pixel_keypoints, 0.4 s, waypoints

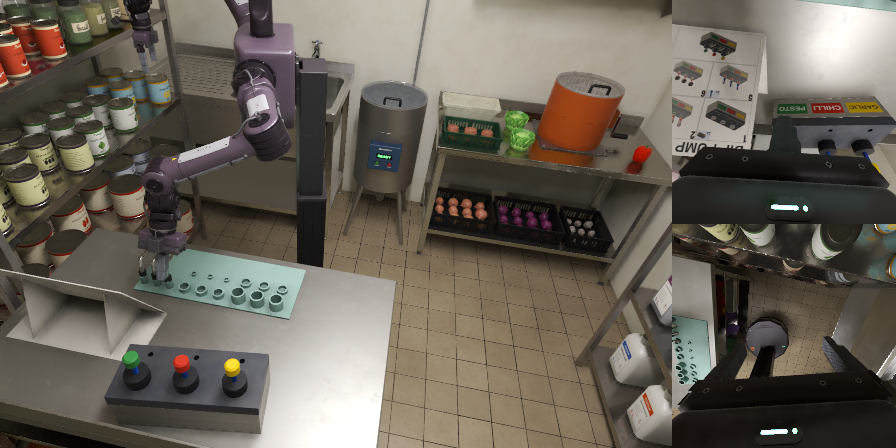R -689 -594 1629, -6 77 63, -9 -63 77, 110. L -464 136 1173, -13 95 27, 98 16 -11, 0. Base. Camera 1109, 6 -77 -63

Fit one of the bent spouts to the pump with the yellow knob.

R307209500310269500318251500 L328494611336553607320548609 B500500500
